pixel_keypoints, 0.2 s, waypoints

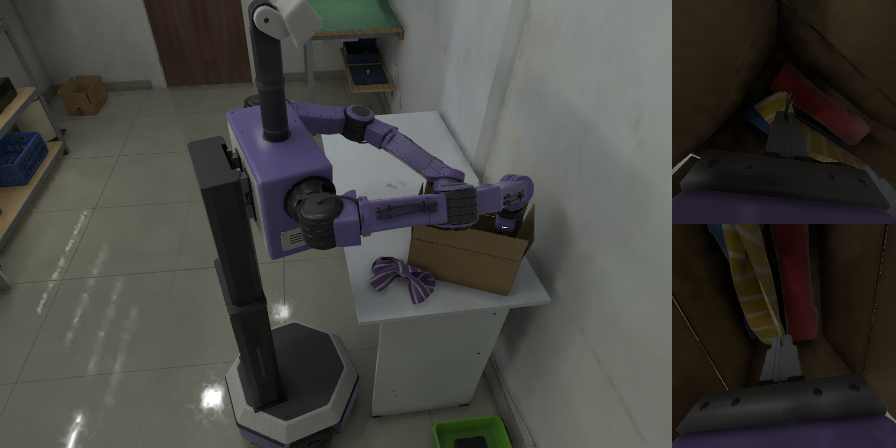R 492 54 1351, 2 71 70, 33 -67 67, 3. L 325 18 1392, 5 65 76, 99 -11 3, 3. Base. Camera 1102, -1 -73 -68

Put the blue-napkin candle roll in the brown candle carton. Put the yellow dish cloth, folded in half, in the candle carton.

R668487511658532515659520517 L606475511604507515599509516 B500500500
